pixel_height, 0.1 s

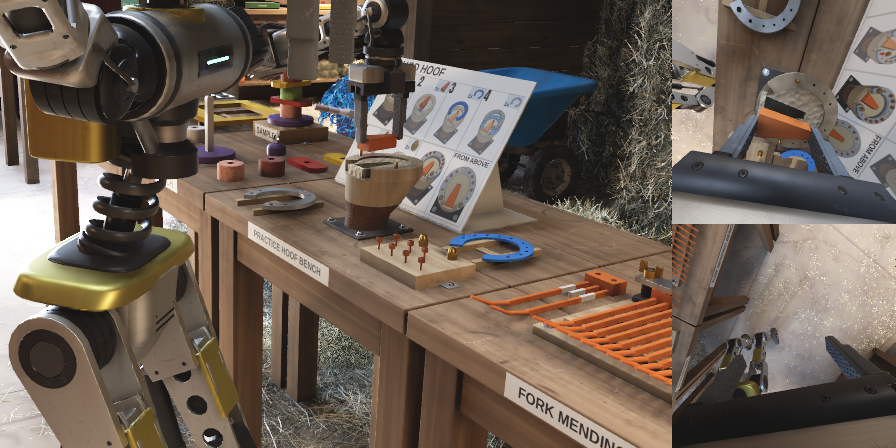R -7 68 674, 0 100 0, -24 0 -97, 110. L 87 280 1456, 1 100 0, 83 -1 56, 69. Base. Camera 452, 1 29 96, 100 -4 0

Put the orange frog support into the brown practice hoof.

R323055383 L374140159500503501488 B500500500
